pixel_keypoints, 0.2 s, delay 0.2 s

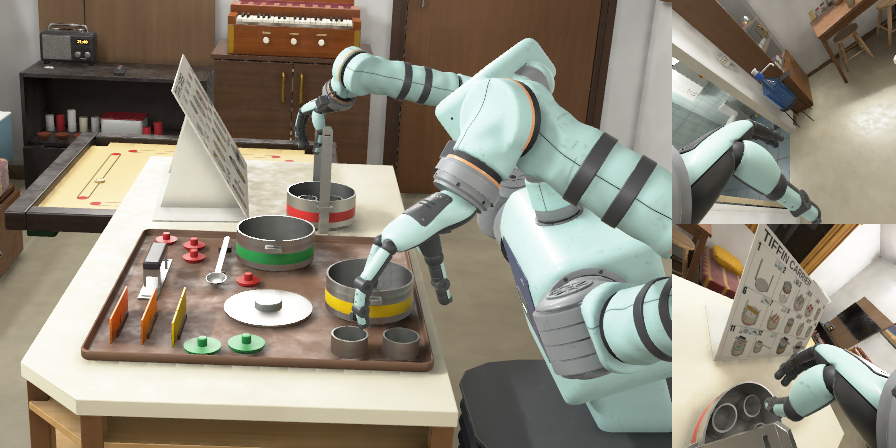R -51 -155 1907, -11 91 40, -63 -37 68, 25, tips 13 21 105, 20 58 105, 6 58 105. L 65 77 930, -5 95 32, 85 -13 50, 81, tips 13 10 103, 18 -89 104, 3 -90 105. Base. Camera 640, 5 -94 -33

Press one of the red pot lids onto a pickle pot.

R432311479436407478418395479t500500500i500501500m500500500 L575440500607605500522631500 B500500500
